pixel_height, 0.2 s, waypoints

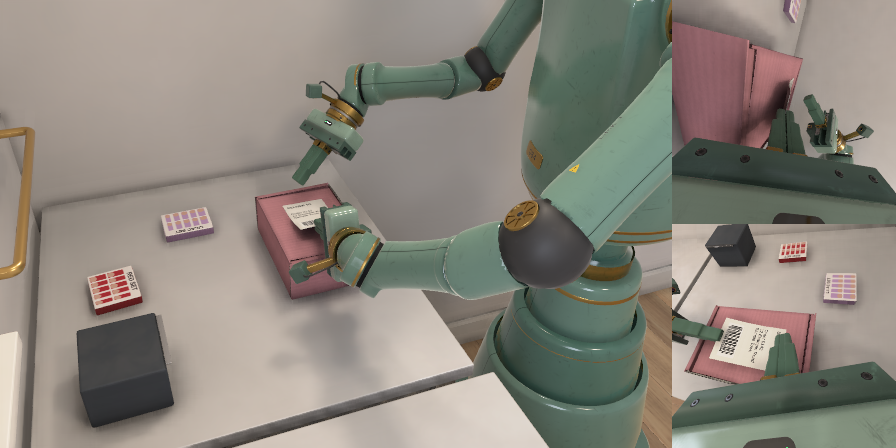R -62 589 996, -58 65 -50, -66 -1 75, 0. L -22 613 874, -34 31 89, -10 -95 29, 0. Base. Camera 712, 0 57 82, 100 0 0

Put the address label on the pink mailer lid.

R306191104500500500501 L321229090503500501500 B500500500
